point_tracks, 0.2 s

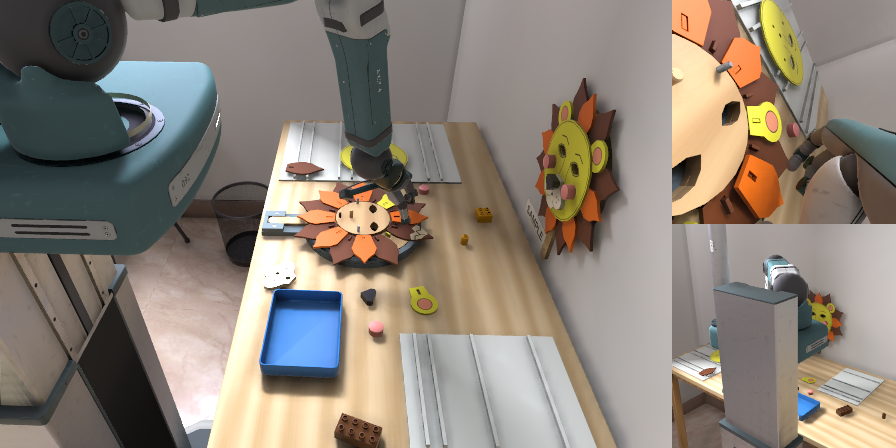R 165 -25 1072, 42 77 49, 24 -61 75, 37, tips 15 11 113, 15 83 114, 6 43 74. Base. Camera 695, 0 -78 -62
0: (389.8, 166.9, 1.014)
1: (408.0, 219.4, 1.051)
2: (411.2, 204.0, 1.094)
3: (0.015, 0.011, 0.113)
4: (0.015, 0.083, 0.114)
5: (0.006, 0.043, 0.074)
base: (0.000, 0.000, 0.000)

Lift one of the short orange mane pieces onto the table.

0: (389.4, 167.4, 1.014)
1: (407.6, 219.9, 1.051)
2: (410.9, 204.4, 1.095)
5: (0.006, 0.043, 0.075)
